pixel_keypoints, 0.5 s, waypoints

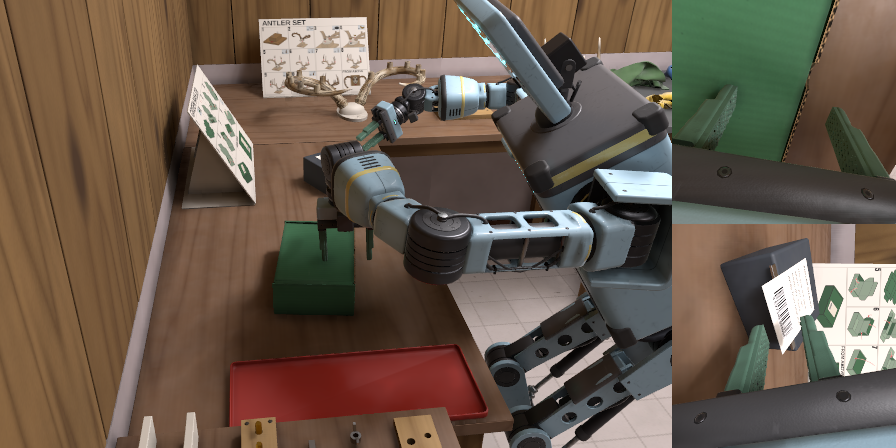R 78 -232 1838, -72 64 -27, -34 -67 -66, 30. L 23 61 1336, 4 87 49, 100 -3 -4, 80. Base. Camera 791, 1 -87 -49

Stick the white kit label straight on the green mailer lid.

R549353501521397497516376498 L508467500534542500486545501
